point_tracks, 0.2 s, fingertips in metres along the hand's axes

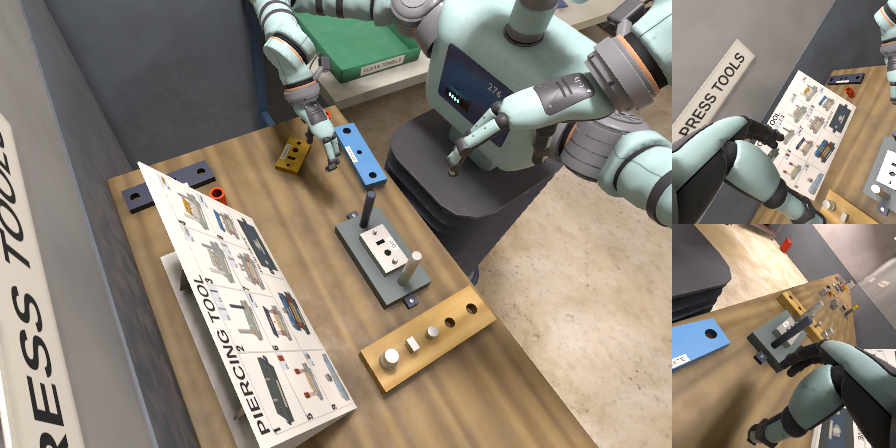R -32 -145 829, -8 53 84, 55 73 -40, 68, tips 13 -1 104, 20 80 105, 5 80 105. L 174 -70 440, -9 52 85, 99 -7 14, 81, tips 13 10 103, 18 -89 104, 3 -90 105. Base. Camera 741, 9 -53 -85
0: (322.8, 105.9, 0.728)
1: (308.0, 137.6, 0.847)
2: (331.4, 166.1, 0.811)
3 thumb: (0.013, -0.001, 0.104)
4 index: (0.020, 0.080, 0.105)
5 middle: (0.005, 0.080, 0.105)
10: (557.3, 63.3, 0.338)
11: (539.1, 156.2, 0.447)
12: (452.3, 160.7, 0.433)
13 thumb: (0.013, 0.010, 0.103)
14 index: (0.018, -0.089, 0.104)
15 middle: (0.003, -0.090, 0.105)
base: (0.000, 0.000, 0.000)

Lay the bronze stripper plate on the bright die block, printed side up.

0: (308.9, 100.9, 0.761)
1: (291.9, 134.3, 0.875)
2: (323.2, 155.9, 0.851)
10: (557.2, 63.6, 0.338)
11: (539.0, 156.4, 0.447)
12: (452.2, 160.9, 0.433)
